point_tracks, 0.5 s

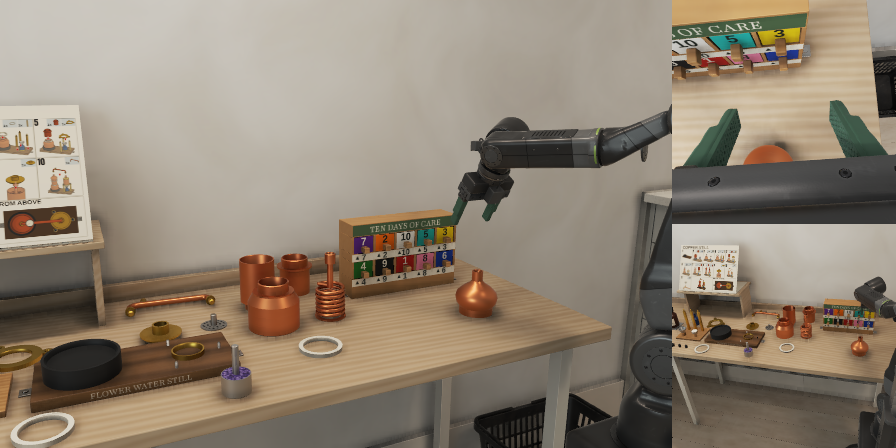R 320 -17 1397, -20 74 65, 92 -10 39, 80. Base. Camera 506, 0 -97 -23
0: (489.1, 175.8, 1.319)
1: (452.8, 217.8, 1.377)
2: (487.7, 213.9, 1.416)
base: (0.000, 0.000, 0.000)

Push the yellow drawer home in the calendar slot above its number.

done
